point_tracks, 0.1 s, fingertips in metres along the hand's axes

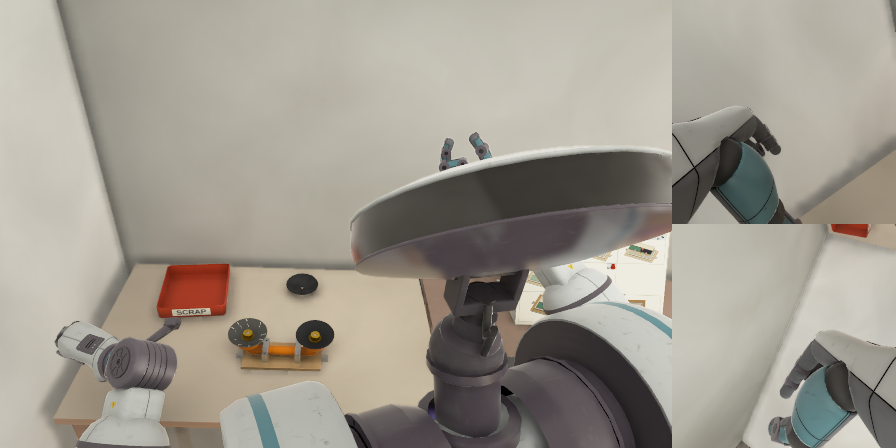R 253 -158 971, -26 -93 -26, -91 15 38, 15, tips 22 33 153, 23 83 155, 8 54 93. L -493 267 969, -38 50 78, 85 52 9, 72, tips 21 5 153, 22 -121 154, 8 -54 93. Base. Camera 980, 4 -82 -57
0: (472.2, 200.4, 1.003)
1: (470.0, 142.3, 0.965)
2: (452.4, 145.9, 0.978)
3 thumb: (0.022, 0.033, 0.153)
4 index: (0.023, 0.083, 0.155)
5 middle: (0.008, 0.054, 0.093)
10: (87.6, 338.0, 0.875)
11: (109.0, 367.8, 0.973)
12: (67.7, 345.3, 0.964)
13 thumb: (0.021, 0.005, 0.153)
14 index: (0.022, -0.121, 0.154)
15 middle: (0.008, -0.054, 0.093)
base: (0.000, 0.000, 0.000)

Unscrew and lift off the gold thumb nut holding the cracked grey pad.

0: (455.2, 199.2, 1.011)
1: (458.4, 141.3, 1.012)
2: (441.7, 142.8, 1.013)
5 middle: (0.009, 0.054, 0.093)
10: (87.5, 338.0, 0.875)
11: (109.1, 367.6, 0.973)
12: (67.8, 345.1, 0.964)
